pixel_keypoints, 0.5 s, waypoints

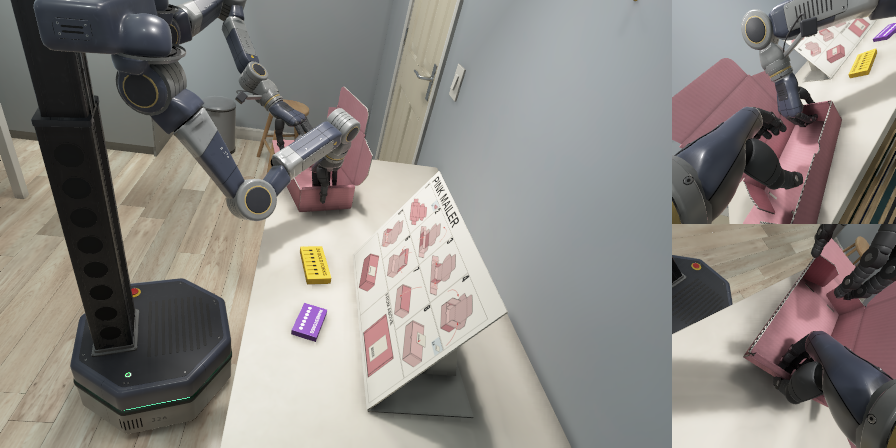R -42 -75 1197, -1 96 29, -37 -27 89, 4, tips 16 34 123, 20 53 122, 5 55 123, -12 54 120, -28 58 109. L -123 -223 1242, 13 90 43, -87 -10 48, 72, tips 15 -4 125, 21 -89 126, 4 -92 126, -13 -91 122, -28 -95 107. Base. Camera 660, 15 -81 -56

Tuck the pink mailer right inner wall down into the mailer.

R485402506485465508483463501t505537480i500486494m500495498r500498500l500501500 L443347448445410445467404470t500490500i500513500m500515500r500514500l500513502 B500500500
